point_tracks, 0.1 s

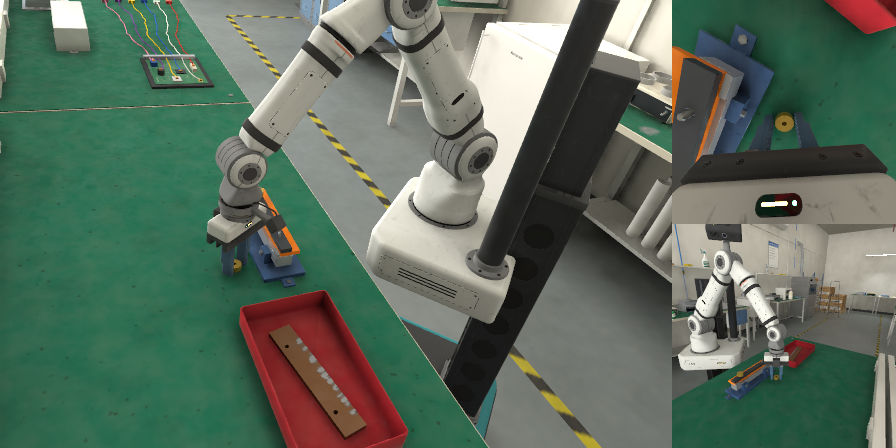R -192 76 997, -16 80 58, -51 44 -74, 31. Base. Camera 689, 15 -80 -59
0: (237.3, 211.8, 0.927)
1: (242.6, 256.2, 1.016)
2: (225.2, 269.4, 0.979)
base: (0.000, 0.000, 0.000)

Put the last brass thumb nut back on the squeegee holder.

0: (237.5, 211.7, 0.927)
1: (237.6, 260.1, 1.005)
2: (230.7, 265.3, 0.990)
base: (0.000, 0.000, 0.001)
